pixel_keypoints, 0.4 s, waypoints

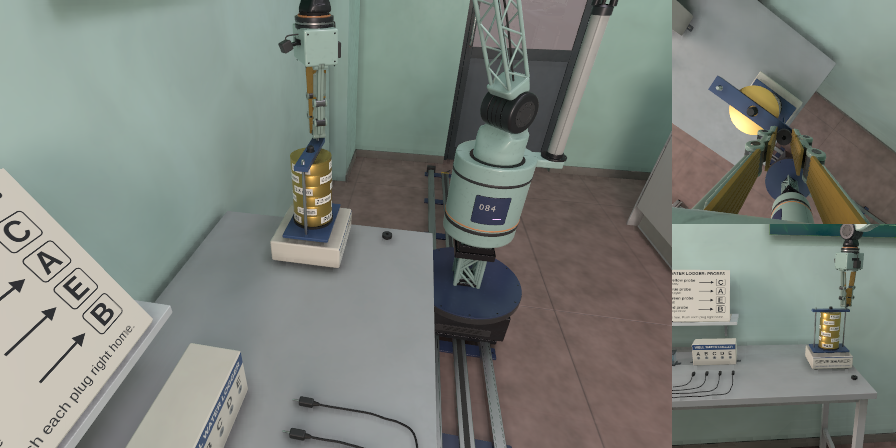R -50 -259 1053, 0 83 56, -30 -53 79, 28. Base. Camera 701, 0 -83 -55

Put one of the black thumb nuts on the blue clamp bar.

R479287504482360509479354498 B500500500
